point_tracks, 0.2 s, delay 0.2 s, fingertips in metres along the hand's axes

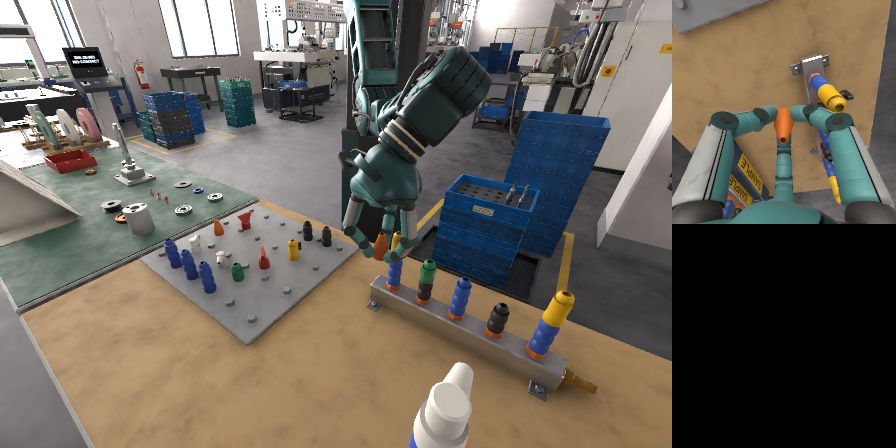R 70 38 469, 0 85 52, 99 -7 12, 18, tips 0 -18 152, 15 8 152, -16 9 151. Base. Camera 438, -1 -85 -52
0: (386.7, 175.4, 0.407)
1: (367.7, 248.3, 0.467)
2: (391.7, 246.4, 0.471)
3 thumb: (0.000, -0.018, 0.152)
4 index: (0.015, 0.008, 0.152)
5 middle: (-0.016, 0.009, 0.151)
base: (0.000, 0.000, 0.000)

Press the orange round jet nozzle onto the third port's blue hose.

0: (464.4, 174.3, 0.388)
1: (440.6, 251.1, 0.447)
2: (453.7, 248.1, 0.453)
3 thumb: (0.000, -0.001, 0.143)
4 index: (-0.007, -0.005, 0.138)
5 middle: (0.005, -0.003, 0.138)
